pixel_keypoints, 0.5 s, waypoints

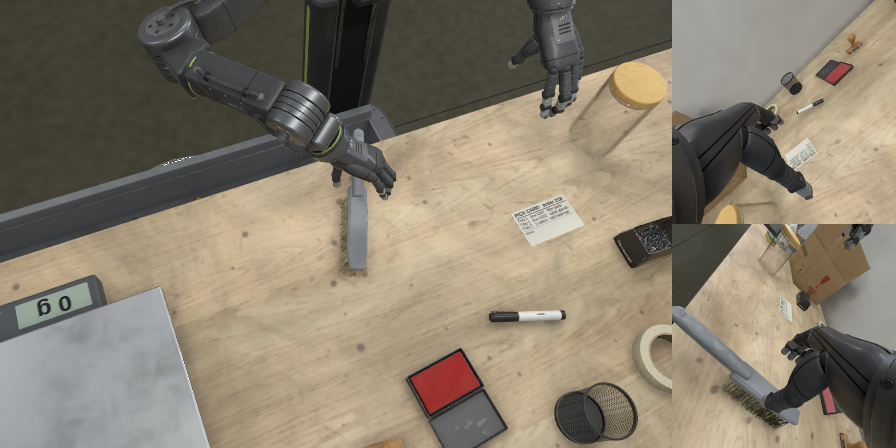R 40 -70 875, -3 52 85, 100 2 2, 62, tips 13 2 104, 18 76 105, 3 76 105, -11 77 102, -23 78 90. L 295 -208 794, -8 44 90, -40 -84 37, 81, tips 13 10 103, 18 -89 104, 3 -89 105, -11 -90 102, -24 -88 86. Camera 1779, 8 -44 -89

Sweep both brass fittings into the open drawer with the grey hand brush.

R528330459495408464549409464t500499500i500502500m500502500r500502500l500502499 L729203500674259500710332500
